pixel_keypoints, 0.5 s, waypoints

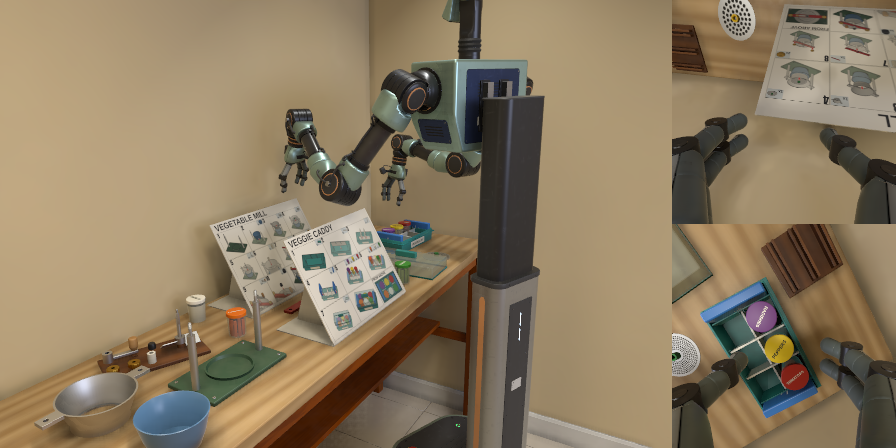R 234 -101 2190, -15 96 23, -47 -27 84, 72, tips 0 -45 145, 12 43 147, -12 44 147. L -151 -136 1825, -14 86 50, -54 35 -76, 71, tips 0 44 145, 12 -44 147, -12 -44 147. Base. Camera 1520, -3 -97 -26

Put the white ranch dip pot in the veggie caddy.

R567377472559421461548414470t500499500i500500500m500500500 L459392500446447498464433502t500500500i500500500m500500500 B500500500
